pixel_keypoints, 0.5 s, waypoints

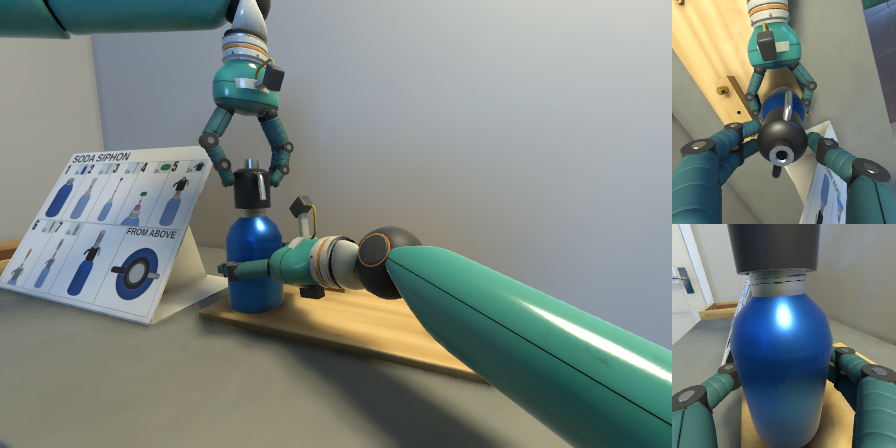R -126 58 420, -77 8 63, 62 -12 77, 72, tips 0 -45 145, 12 43 146, -12 45 146. L -125 -71 397, -1 99 16, -76 10 -64, 48, tips 0 33 145, 12 -32 147, -12 -33 147. Base. Head 23 8. Camera 197, 0 -99 -15

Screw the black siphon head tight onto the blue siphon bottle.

R474555501396563515438546489t500532493i500474496m500472496 L412264491406393444422401529t500505500i500495500m500496500 B500500500 E499500
